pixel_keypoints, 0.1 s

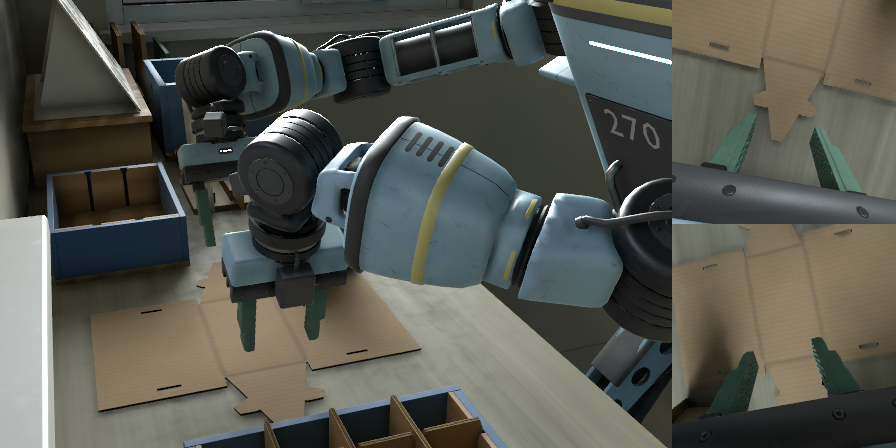R -132 13 990, 16 99 -2, -94 14 -31, 56. L -57 109 769, -9 78 62, 94 -13 30, 56. Camera 1268, 0 -92 -40

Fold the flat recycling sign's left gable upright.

R383386509424513511369524511 L449531499478659496406677495
